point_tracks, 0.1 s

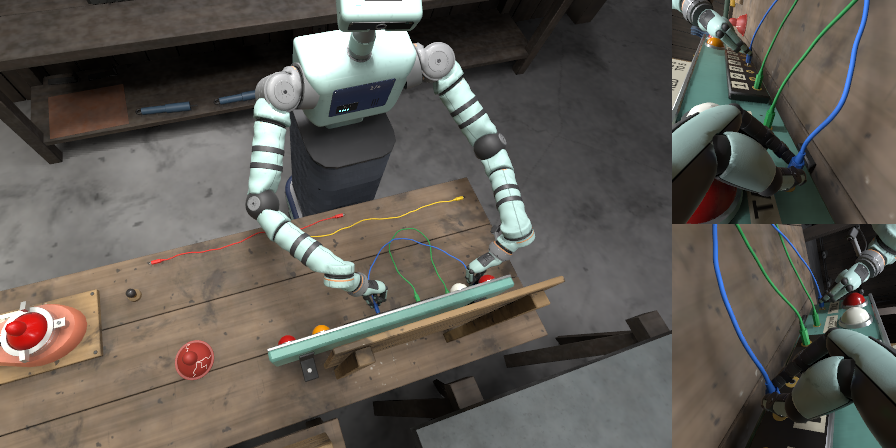R 115 230 1086, 11 77 62, 95 -26 16, 2, tips 12 28 105, 14 48 105, 6 37 53. L 417 175 1137, 6 78 63, 94 -26 23, 1, tips 12 -29 105, 13 -49 105, 5 -38 53. Base. Camera 1128, 8 -42 -91
0: (373.2, 274.1, 1.011)
1: (371.5, 303.9, 1.084)
2: (378.4, 301.7, 1.088)
3: (0.012, 0.028, 0.105)
4: (0.014, 0.048, 0.105)
5: (0.006, 0.037, 0.053)
10: (480.2, 252.2, 1.062)
11: (476.1, 280.1, 1.140)
12: (470.1, 282.2, 1.135)
13: (0.012, -0.029, 0.105)
14: (0.013, -0.049, 0.105)
15: (0.005, -0.038, 0.053)
base: (0.000, 0.000, 0.000)

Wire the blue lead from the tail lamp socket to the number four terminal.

0: (373.2, 274.8, 1.011)
1: (371.7, 304.5, 1.084)
2: (378.2, 302.5, 1.087)
3: (0.014, 0.050, 0.096)
4: (0.017, 0.027, 0.095)
5: (0.006, 0.037, 0.054)
10: (480.5, 252.6, 1.062)
11: (476.2, 280.5, 1.140)
12: (470.5, 282.4, 1.135)
13: (0.014, -0.052, 0.096)
14: (0.017, -0.029, 0.095)
